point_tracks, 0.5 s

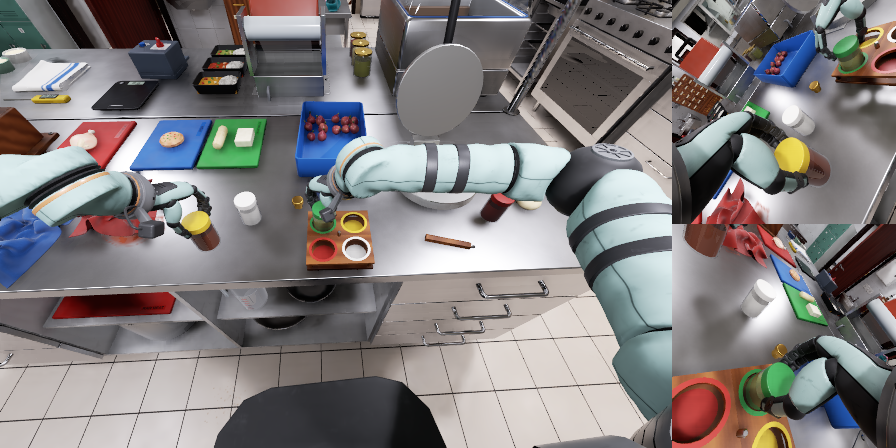R -30 -29 566, -1 61 79, -65 -61 45, 41, tips 12 13 104, 18 66 105, 4 66 105. L -261 -4 479, -1 62 79, -27 76 -60, 40, tips 13 -13 105, 18 -66 106, 4 -65 105. Base. Head -6 46. Camera 1368, 1 -61 -79
0: (319.2, 166.9, 0.470)
1: (330.0, 217.9, 0.552)
2: (312.7, 201.7, 0.580)
3: (0.012, 0.013, 0.104)
4: (0.018, 0.066, 0.105)
5: (0.004, 0.066, 0.105)
10: (161.2, 170.9, 0.385)
11: (184.6, 233.6, 0.461)
12: (203.9, 209.2, 0.497)
13: (0.013, -0.013, 0.105)
14: (0.018, -0.066, 0.106)
15: (0.004, -0.065, 0.105)
base: (0.000, 0.000, 0.000)
head: (-0.098, 0.798)

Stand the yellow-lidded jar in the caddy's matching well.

0: (319.4, 167.1, 0.471)
1: (331.1, 219.0, 0.551)
2: (311.9, 201.0, 0.581)
3: (0.012, 0.009, 0.104)
4: (0.018, 0.069, 0.105)
5: (0.004, 0.070, 0.105)
10: (161.0, 170.6, 0.384)
11: (186.9, 230.3, 0.465)
12: (201.6, 211.8, 0.493)
13: (0.015, -0.041, 0.097)
14: (0.017, -0.048, 0.102)
15: (0.005, -0.054, 0.102)
